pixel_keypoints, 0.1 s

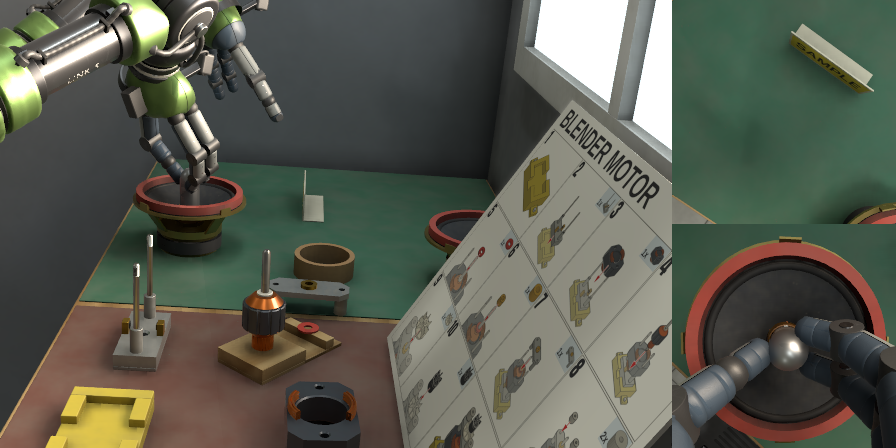R -182 -61 1101, 20 82 54, 80 18 -58, 13, tips 0 -15 145, 12 15 146, -12 16 146. L -121 -173 1252, 30 79 53, 52 33 -79, 126, tips 0 78 144, 12 -76 145, -12 -77 145. Base. Camera 437, 7 -93 -35

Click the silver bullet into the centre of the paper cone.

R320310504344439500356442507t500535478i500470484m500469483 L380195500436330501391297499t500499500i500500500m500500500 B500500500
